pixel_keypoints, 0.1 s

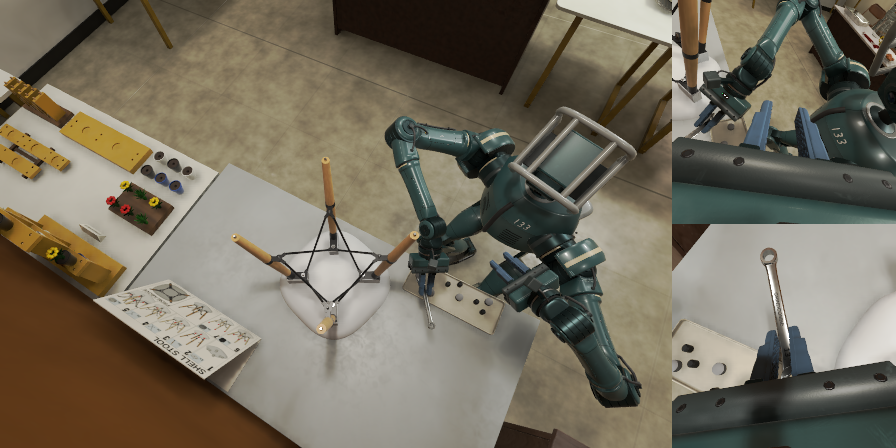R 276 207 1130, -2 93 35, -100 2 -9, 14. L 408 93 899, -33 -55 77, 85 -53 -1, 28. Base. Camera 2003, -6 -40 -91

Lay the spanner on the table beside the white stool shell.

R590573514584621517577620521 L700605500671547500655562500 B500500500
